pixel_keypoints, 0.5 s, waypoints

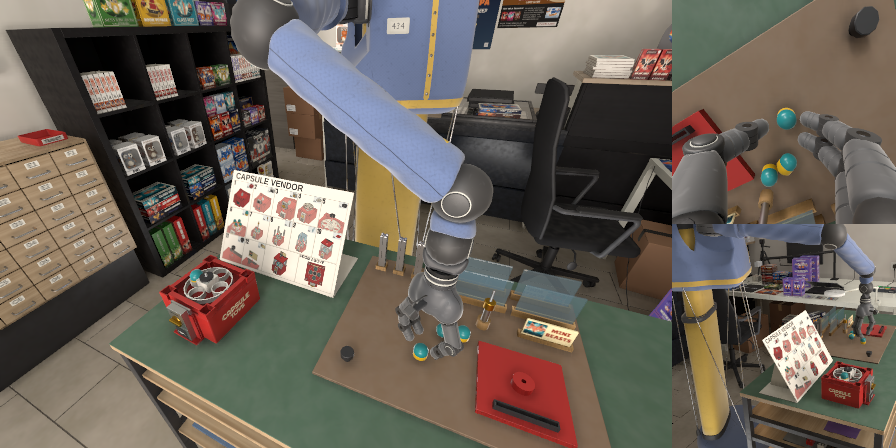R 194 252 663, 1 84 55, -56 -45 69, 39, tips 0 -31 176, 15 30 178, -15 30 178. Base. Camera 650, -2 -84 -55

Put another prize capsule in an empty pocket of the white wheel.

R594627528594695529576669521t500500500i500500500m500500500 B500500501
